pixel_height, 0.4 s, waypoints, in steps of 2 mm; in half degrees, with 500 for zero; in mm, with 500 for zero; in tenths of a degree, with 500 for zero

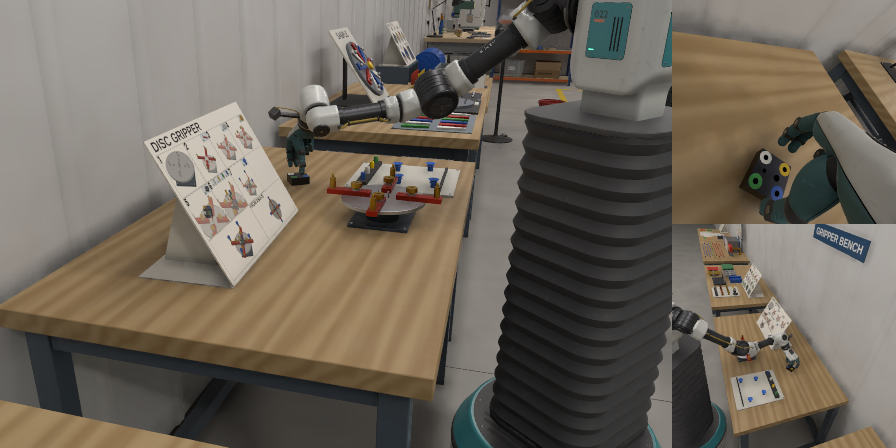R -105 458 1627, -1 100 0, -35 0 94, 64, tips 15 7 124, 24 86 126, 6 87 126, -10 40 66, -21 39 59. Base. Camera 1327, 0 36 93, 100 -1 0

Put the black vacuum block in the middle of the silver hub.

R297173422500500500501t499499500i500500500m500500500r500500500l500500500 B500500500
